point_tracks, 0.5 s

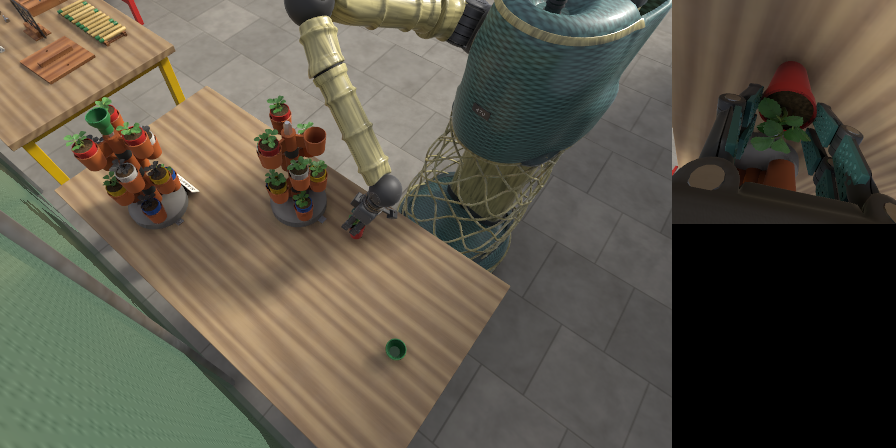R 59 -10 1225, -30 33 90, -50 75 -44, 53. Base. Camera 1129, 0 -50 -86
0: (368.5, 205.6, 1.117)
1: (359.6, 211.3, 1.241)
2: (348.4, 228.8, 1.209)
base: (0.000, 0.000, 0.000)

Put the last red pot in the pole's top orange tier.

0: (369.8, 195.3, 1.073)
1: (360.3, 202.5, 1.196)
2: (349.1, 219.9, 1.165)
